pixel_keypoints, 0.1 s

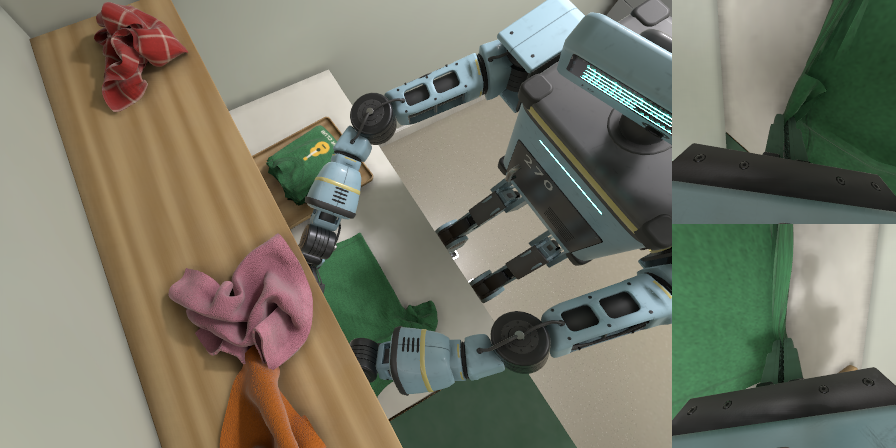R -128 160 1021, -41 57 71, -72 28 -64, 3. L -46 409 929, -49 58 65, 73 -12 67, 4. Base. Camera 1044, 0 -35 -94

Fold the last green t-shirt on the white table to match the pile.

R467553502454584500450587505 L505722504482743500477747505 B500500500
